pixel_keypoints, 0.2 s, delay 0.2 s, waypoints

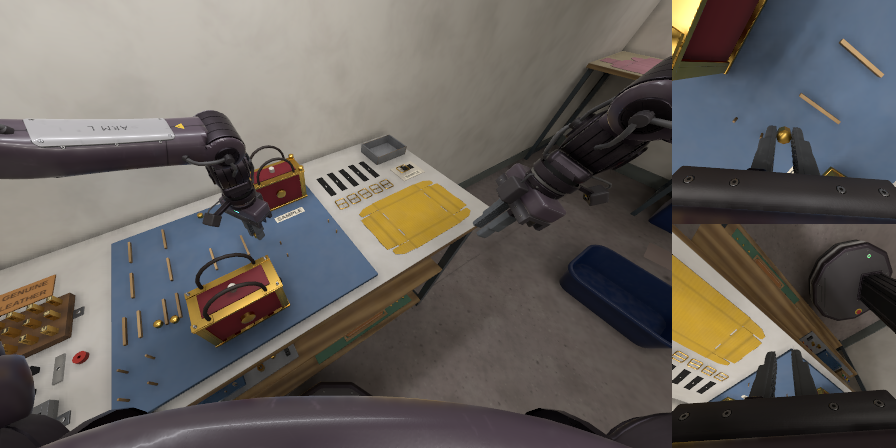R 302 6 480, -34 58 74, -9 76 -64, 17. L -213 24 626, 0 64 77, -88 -36 30, 17. Base. Head 0 50. Camera 587, 0 -64 -77

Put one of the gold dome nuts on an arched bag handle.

R702442501642493501648514501 L407464502418510498423514506 B500500500
